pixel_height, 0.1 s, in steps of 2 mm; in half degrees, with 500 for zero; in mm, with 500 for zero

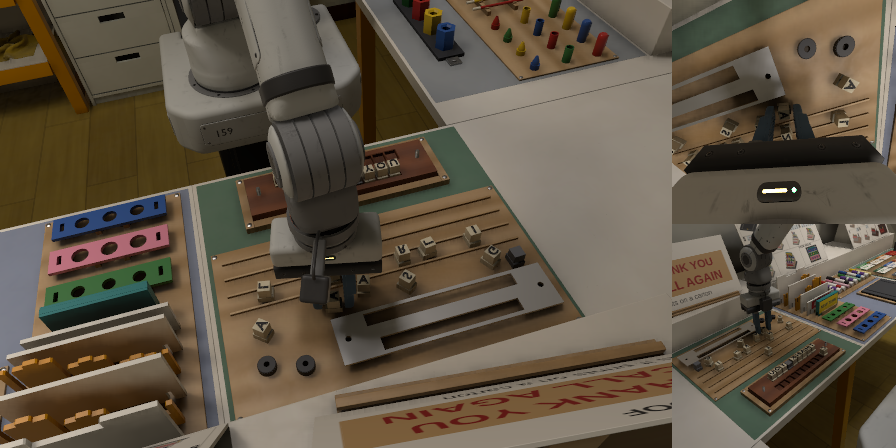R -36 521 340, 0 100 0, -100 0 -3, 26. Camera 1349, -5 75 66, 100 6 0

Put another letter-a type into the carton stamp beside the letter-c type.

R332295414500500500474
